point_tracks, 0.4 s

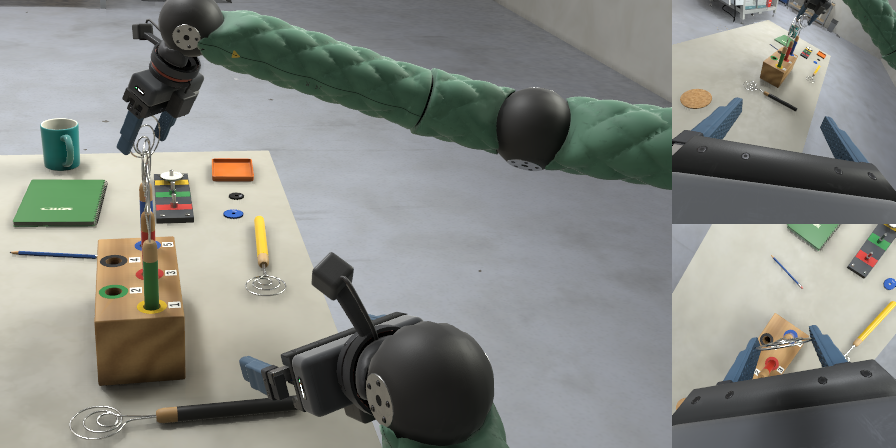R -287 -129 1358, -43 69 58, 52 -33 79, 68. L -22 111 823, -42 0 91, 87 -27 40, 110. Camera 750, 5 -91 -42
0: (169.2, 73.6, 1.289)
1: (121.9, 144.7, 1.323)
2: (162.6, 129.6, 1.393)
10: (371.4, 365.5, 0.714)
11: (372.2, 323.4, 0.849)
12: (245.1, 370.5, 0.797)

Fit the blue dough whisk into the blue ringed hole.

0: (169.9, 78.5, 1.292)
1: (125.0, 148.3, 1.330)
2: (161.0, 134.8, 1.392)
10: (372.0, 365.3, 0.714)
11: (372.6, 323.3, 0.849)
12: (245.5, 370.1, 0.797)
